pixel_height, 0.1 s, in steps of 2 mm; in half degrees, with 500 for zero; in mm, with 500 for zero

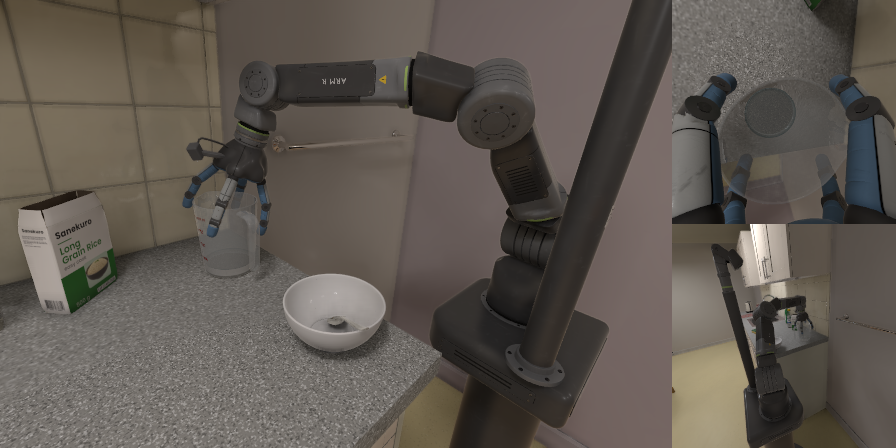R -204 227 612, -34 94 -1, -2 0 100, 134, tips 0 -76 149, 74 0 150, 0 74 150, -74 0 150. Camera 1253, 2 36 93, 100 -6 0

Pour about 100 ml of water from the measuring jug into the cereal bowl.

R225214512500500500516t500492497i510500496m500509496r490500496
